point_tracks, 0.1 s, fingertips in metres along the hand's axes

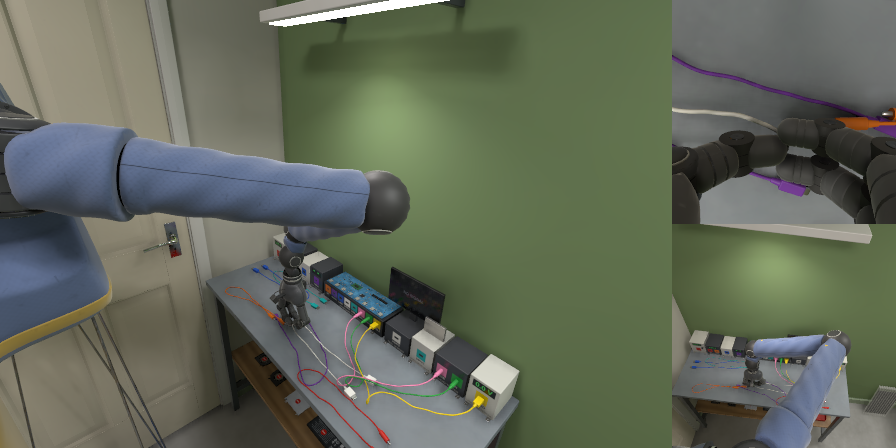R -141 339 1139, -1 91 42, -67 -32 67, 0, tips 0 -9 159, 15 4 160, -15 5 160. Base. Camera 814, 1 -91 -41
0: (292.3, 293.5, 1.089)
1: (295.4, 323.9, 1.132)
2: (292.0, 320.9, 1.146)
3 thumb: (0.000, -0.009, 0.159)
4 index: (0.015, 0.004, 0.160)
5 middle: (-0.015, 0.005, 0.160)
base: (0.000, 0.000, 0.000)

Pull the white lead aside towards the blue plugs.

0: (288.2, 289.3, 1.106)
1: (291.6, 319.5, 1.149)
2: (288.6, 316.4, 1.163)
3 thumb: (0.000, -0.003, 0.155)
4 index: (0.015, 0.000, 0.157)
5 middle: (-0.015, -0.001, 0.157)
